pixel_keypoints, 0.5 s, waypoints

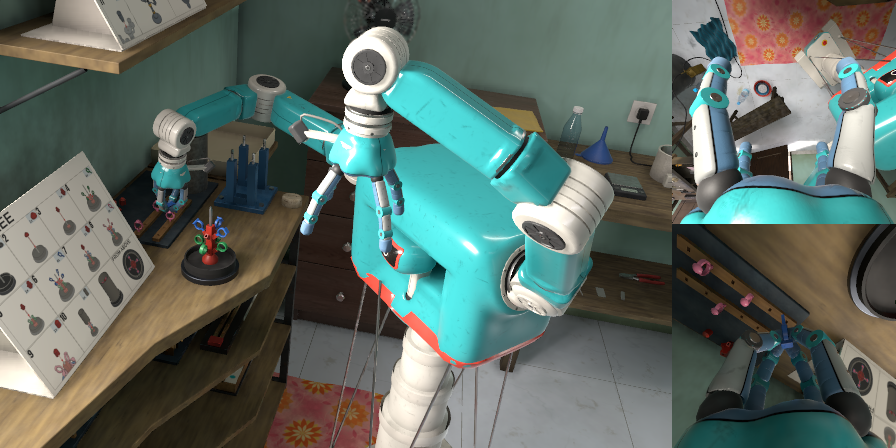R -393 -44 1521, -22 75 62, -35 53 -77, 3, tips 0 -6 122, 9 0 123, 0 10 123, -6 0 123. L 25 -10 869, -10 86 50, -51 -47 72, 126, tips 0 73 123, 73 0 123, 0 -73 123, -73 0 123. Base. Camera 1679, 10 -86 -49

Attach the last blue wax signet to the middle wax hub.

R336438422345497429344505432t500502499i494501497m501494497r505501497 L529364500491452500548528500 B500500500
